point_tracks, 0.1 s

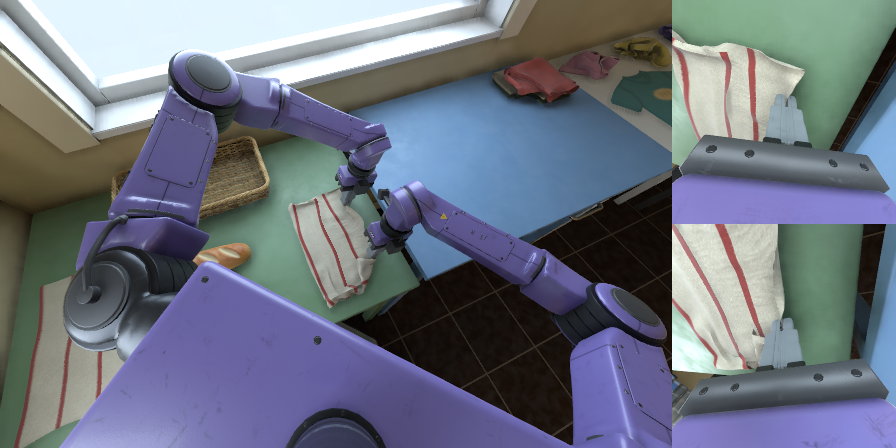R 98 72 658, -24 53 81, 90 -18 39, 2. L 30 -71 734, -24 54 81, 90 -19 39, 2. Base. Head 26 62. Camera 1424, 0 -47 -88
0: (391.5, 226.7, 0.560)
1: (368.6, 251.4, 0.653)
2: (375.8, 249.5, 0.662)
10: (357.8, 169.7, 0.637)
11: (348.3, 198.2, 0.739)
12: (341.7, 199.3, 0.730)
base: (0.000, 0.000, 0.000)
head: (0.449, 1.081)

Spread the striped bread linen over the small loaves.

0: (391.3, 226.7, 0.562)
1: (365.5, 252.4, 0.651)
2: (378.6, 248.8, 0.667)
10: (357.8, 170.0, 0.638)
11: (351.1, 197.9, 0.743)
12: (338.8, 199.9, 0.727)
